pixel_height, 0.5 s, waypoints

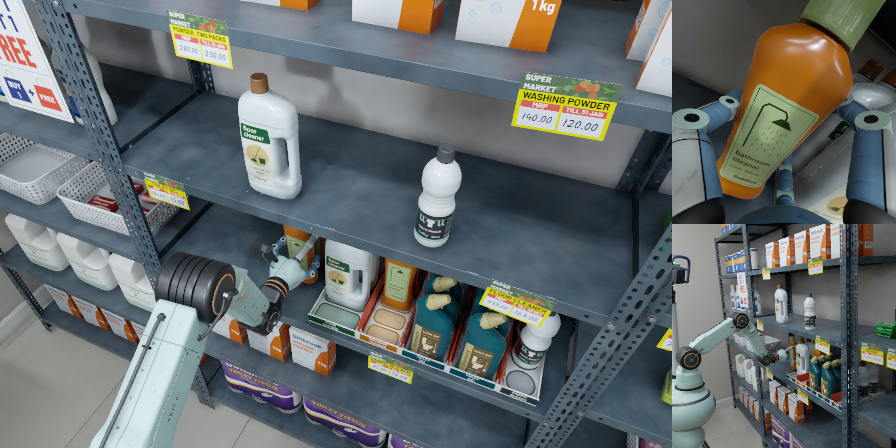R -82 921 893, 40 -1 92, 92 1 -40, 91, tips 0 -56 147, 44 29 147, -45 29 147. Base. Camera 1071, 0 69 72, 100 0 0

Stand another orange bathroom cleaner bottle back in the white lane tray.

R306251167500499501485t500532495i488479497m514480497
